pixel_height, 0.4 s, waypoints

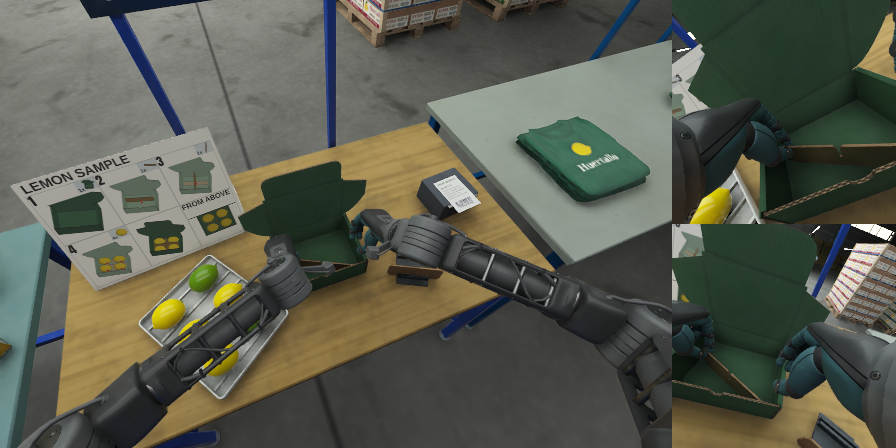R 54 610 352, -30 95 1, -21 -7 98, 22, tips 15 29 125, 24 65 126, 6 65 125, -10 40 66. L -111 670 335, 3 99 15, 40 13 -91, 0, tips 16 -42 124, 23 -52 126, 6 -45 62, -10 -43 55. Camera 728, 0 83 55, 100 0 0

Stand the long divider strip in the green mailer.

R399254107500525476501t500499500i500500500r500500500 L290259057500501500500t505484493i497516493m500500500r500500500
